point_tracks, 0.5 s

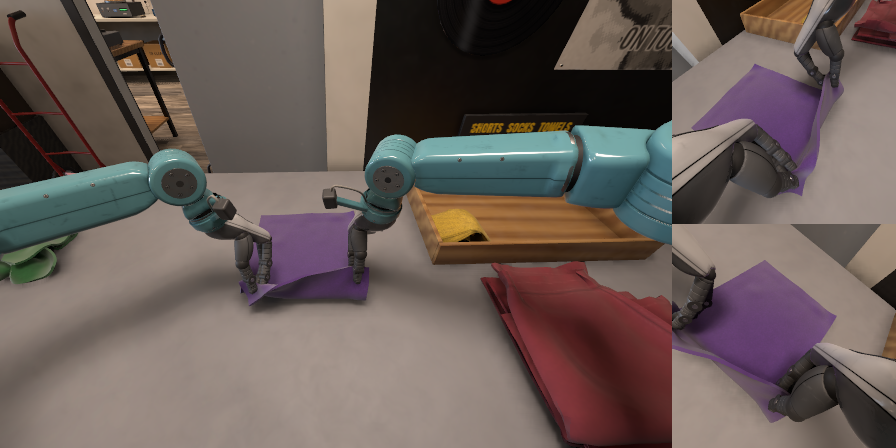R 38 93 495, -9 98 17, -9 -17 98, 0, tips 15 35 125, 21 48 125, 5 49 127. L -142 108 478, 11 98 14, -43 17 -88, 2, tips 14 -35 125, 21 -51 126, 4 -53 125. Base. Head 0 43. Camera 1279, 0 -73 -68
0: (361.9, 209.3, 0.474)
1: (356.1, 274.3, 0.485)
2: (354.4, 270.5, 0.504)
3: (0.015, 0.035, 0.125)
4: (0.021, 0.048, 0.125)
5: (0.005, 0.049, 0.127)
10: (247.2, 216.9, 0.461)
11: (252.9, 284.3, 0.468)
12: (261.4, 279.8, 0.488)
13: (0.014, -0.035, 0.125)
14: (0.021, -0.051, 0.126)
15: (0.004, -0.053, 0.125)
base: (0.000, 0.000, 0.000)
head: (0.000, 0.749)

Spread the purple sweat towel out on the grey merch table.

0: (357.3, 210.0, 0.526)
1: (354.6, 271.0, 0.504)
2: (353.2, 270.0, 0.524)
3: (0.019, 0.070, 0.108)
4: (0.018, 0.027, 0.113)
5: (0.005, 0.036, 0.119)
10: (254.5, 216.8, 0.512)
11: (256.4, 279.7, 0.490)
12: (263.4, 278.1, 0.509)
13: (0.019, -0.071, 0.108)
14: (0.019, -0.029, 0.114)
15: (0.005, -0.043, 0.120)
